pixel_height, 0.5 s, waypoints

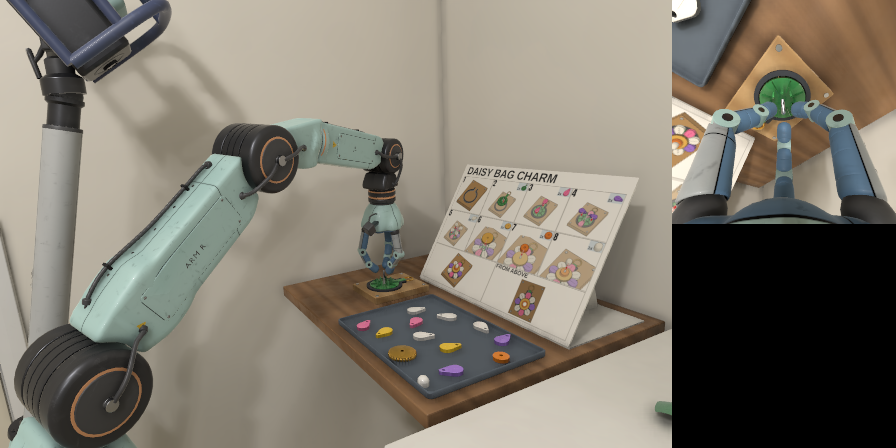R 85 326 998, -2 100 7, -60 -7 80, 20, tips 0 -18 147, 16 9 146, -15 9 146. Base. Camera 390, -2 22 98, 100 7 0

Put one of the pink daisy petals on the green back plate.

R397272078534512465501t500499500i501500500m500500500 B500500500
